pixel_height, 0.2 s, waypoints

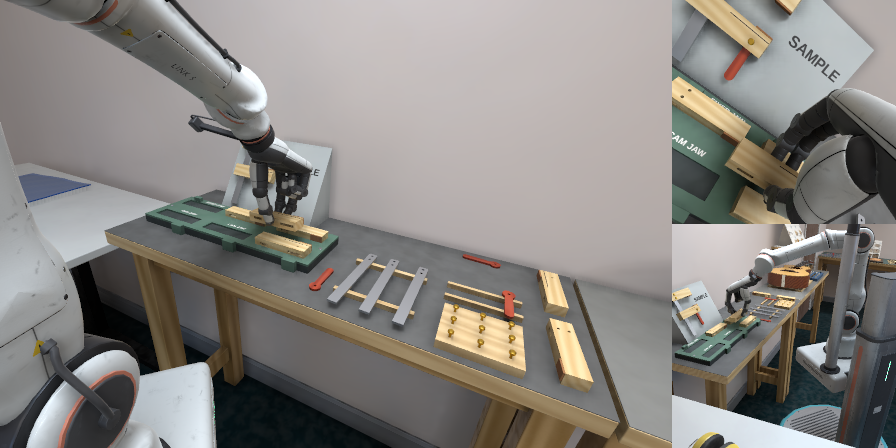R -123 307 699, 1 100 -4, 43 3 90, 28, tips 22 43 176, 33 92 177, 8 92 177, -14 60 80, -31 60 73. Base. Camera 392, 3 42 91, 100 -6 0

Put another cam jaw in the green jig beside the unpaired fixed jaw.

R249212079498498501485t504536487i498482494m500484493r500500500l501500500 B500500500
